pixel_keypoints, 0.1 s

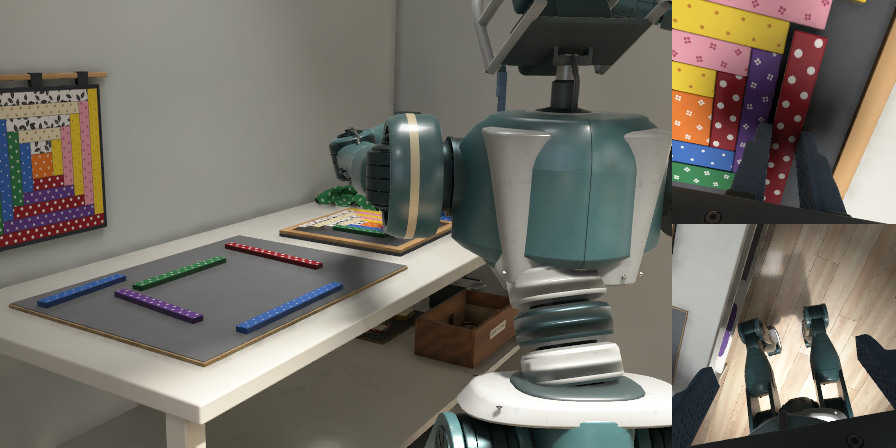R 360 -212 1421, -1 97 22, 100 1 2, 110. L 154 -10 1748, -1 98 22, 84 13 -52, 21. Base. Camera 419, 1 -97 -22

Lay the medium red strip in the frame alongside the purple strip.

R701223500 L569416502574496503560494501
